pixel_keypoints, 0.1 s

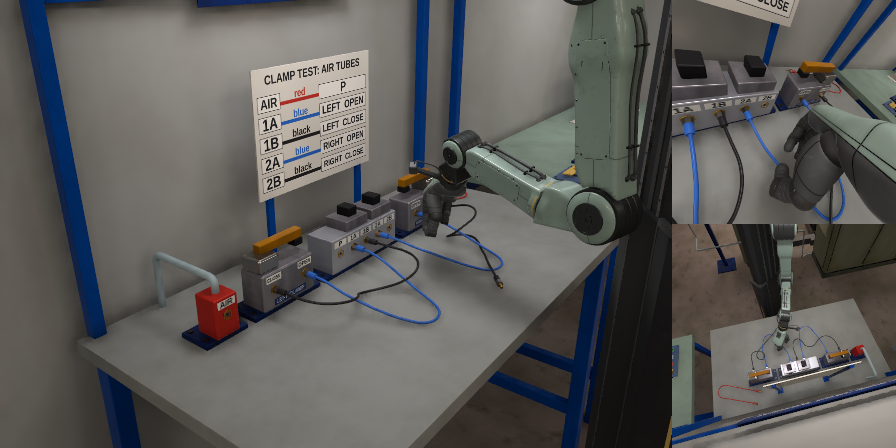R 222 27 1505, -15 96 25, 3 -25 97, 11, tips 22 35 129, 23 78 130, 8 52 90, -13 48 80. Base. Camera 689, -2 -92 -38

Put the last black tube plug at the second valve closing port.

R605446495599520497596516492t500499500i500500500m500500500r500500500 B500500500
